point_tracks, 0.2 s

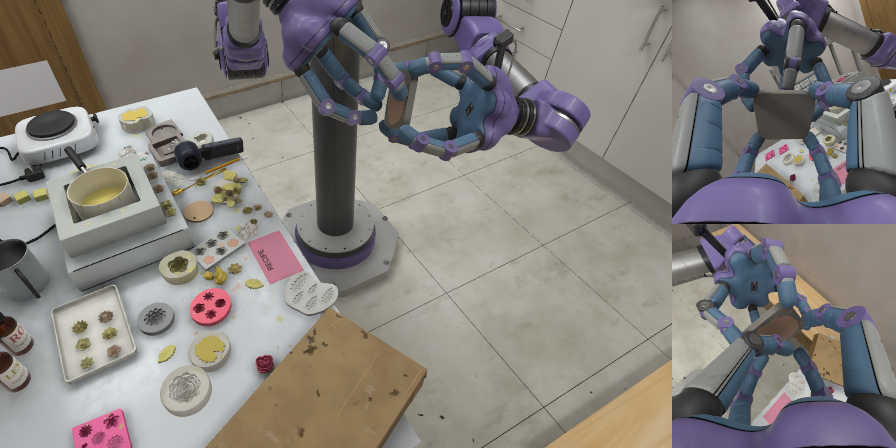R 68 -188 679, 72 65 26, -65 75 -9, 9, tips 0 6 165, 50 0 179, 0 35 179, -49 0 179. L 100 -183 689, -96 -6 -26, -8 -88 47, 99, tips 0 59 179, 60 1 178, 0 -59 178, -58 0 178. Camera 765, 0 -69 -73
0: (322.3, 32.7, 0.648)
1: (388.2, 87.2, 0.680)
2: (375.3, 101.9, 0.677)
3: (0.000, 0.006, 0.165)
4: (0.050, 0.000, 0.179)
5: (0.000, 0.035, 0.179)
6: (-0.049, 0.000, 0.179)
10: (474.0, 109.7, 0.721)
11: (396.9, 70.9, 0.717)
12: (408.5, 131.3, 0.661)
13: (0.000, 0.059, 0.179)
14: (0.060, 0.001, 0.178)
15: (0.000, -0.059, 0.178)
16: (-0.058, 0.000, 0.178)

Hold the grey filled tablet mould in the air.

0: (316.0, 40.5, 0.641)
1: (386.4, 88.1, 0.678)
2: (374.2, 104.8, 0.679)
4: (0.049, 0.000, 0.180)
6: (-0.050, -0.001, 0.180)
10: (474.6, 108.4, 0.719)
11: (398.8, 71.3, 0.708)
12: (406.3, 129.0, 0.669)
13: (0.000, 0.052, 0.177)
14: (0.049, 0.001, 0.176)
15: (0.002, -0.049, 0.176)
16: (-0.050, 0.000, 0.176)
